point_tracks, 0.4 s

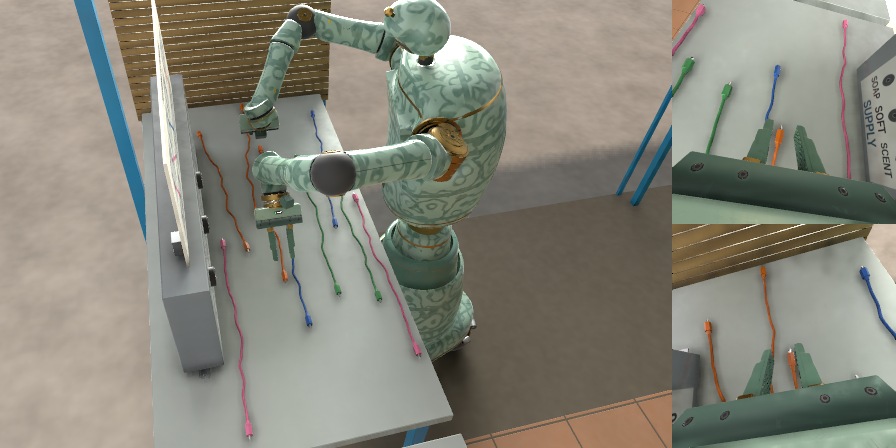R -240 -288 1771, -17 8 98, 97 -15 18, 30. L -129 75 1423, 13 99 11, -97 15 -18, 30. Base. Camera 1157, 3 -70 -71
0: (258.4, 119.1, 1.653)
1: (248.6, 130.1, 1.766)
2: (264.9, 128.2, 1.775)
10: (275.8, 205.3, 1.410)
11: (272.6, 255.1, 1.418)
12: (292.7, 251.9, 1.427)
base: (0.000, 0.000, 0.000)

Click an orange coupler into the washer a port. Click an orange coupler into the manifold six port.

0: (259.1, 124.4, 1.663)
1: (249.2, 135.2, 1.776)
2: (265.4, 133.2, 1.786)
10: (276.2, 209.7, 1.423)
11: (272.9, 258.9, 1.433)
12: (292.8, 255.8, 1.442)
